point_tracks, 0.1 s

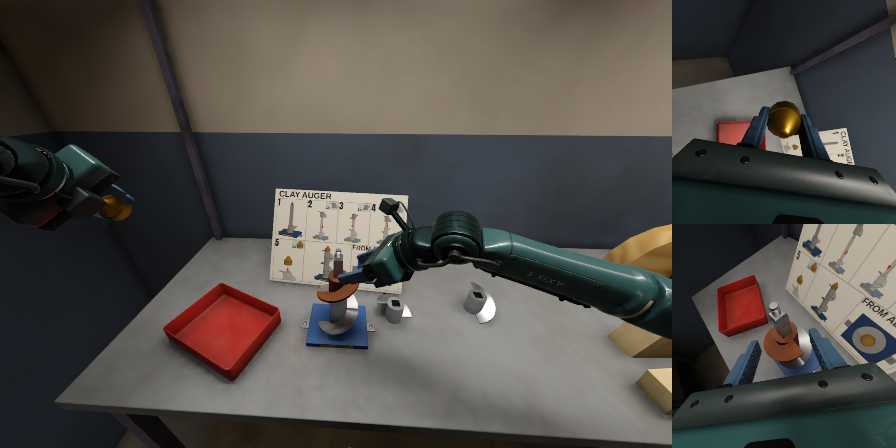R 39 92 466, -64 35 68, 55 -41 73, 68. L -401 -29 402, -22 22 95, 57 -76 31, 40. Base. Camera 1411, 0 -87 -50
0: (402.5, 252.2, 0.384)
1: (342.5, 279.6, 0.434)
2: (363.2, 256.1, 0.497)
10: (43.8, 180.0, 0.288)
11: (126.2, 194.6, 0.412)
12: (96.7, 219.5, 0.393)
base: (0.000, 0.000, 0.000)

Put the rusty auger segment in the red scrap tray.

0: (400.8, 253.4, 0.387)
1: (341.4, 280.4, 0.437)
2: (362.1, 256.9, 0.501)
10: (43.2, 179.5, 0.288)
11: (123.4, 196.4, 0.409)
12: (99.1, 216.7, 0.394)
